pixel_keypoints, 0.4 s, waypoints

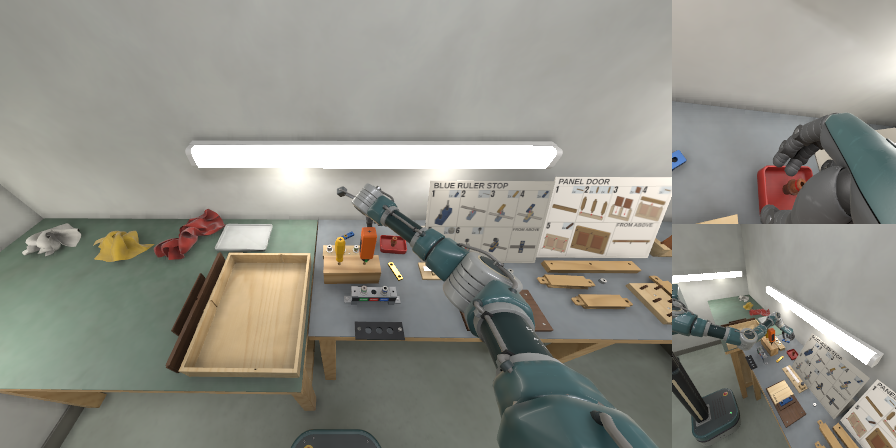R 137 6 824, 0 70 71, 59 -58 57, 36, tips 14 22 124, 23 73 125, 6 72 126, -10 40 66, -21 39 59. Base. Head 0 45. Camera 712, 0 -70 -71

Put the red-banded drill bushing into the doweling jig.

R516472480507515487522505477t500501500i500500500m500500500r500500500l501500500 B500500500
